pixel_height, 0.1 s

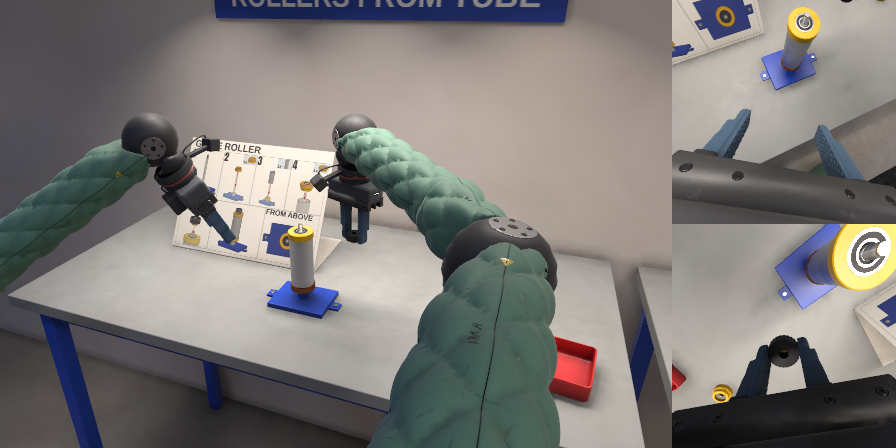R 34 466 952, 0 100 0, -71 0 70, 33. L -224 407 867, 39 88 25, 54 0 -84, 78. Base. Camera 633, 0 42 91, 100 1 0

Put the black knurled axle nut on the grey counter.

R366248133500519500468 L219226225 B500500500
